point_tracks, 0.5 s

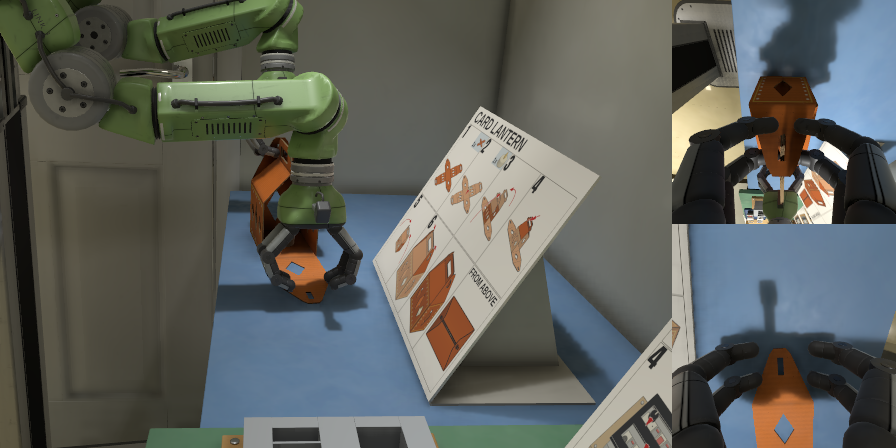R -37 90 1034, -3 98 19, -97 2 -24, 48, tips 18 -32 131, 18 32 131, -18 32 131, -18 -32 131. L -97 -112 1270, 3 100 2, 97 -3 24, 14, tips 18 17 131, 18 -13 131, -18 -11 131, -18 12 131. Base. Camera 436, 6 -95 -31
0: (310.6, 202.9, 1.012)
1: (332.1, 285.8, 1.042)
2: (285.1, 287.6, 1.026)
3: (0.018, -0.032, 0.131)
4: (0.018, 0.032, 0.131)
5: (-0.018, 0.032, 0.131)
6: (-0.018, -0.032, 0.131)
10: (277.3, 89.0, 1.268)
11: (288.9, 158.2, 1.274)
12: (269.3, 158.4, 1.266)
13: (0.018, 0.017, 0.131)
14: (0.018, -0.013, 0.131)
15: (-0.018, -0.011, 0.131)
16: (-0.018, 0.012, 0.131)
base: (0.000, 0.000, 0.000)

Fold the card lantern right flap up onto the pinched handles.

0: (310.7, 202.9, 1.012)
1: (332.1, 285.7, 1.042)
2: (285.4, 287.6, 1.026)
3: (0.018, -0.031, 0.131)
10: (277.0, 90.3, 1.269)
11: (284.6, 159.5, 1.274)
12: (273.2, 159.6, 1.269)
13: (0.018, 0.008, 0.131)
14: (0.018, -0.005, 0.131)
15: (-0.018, -0.008, 0.131)
16: (-0.018, 0.009, 0.130)
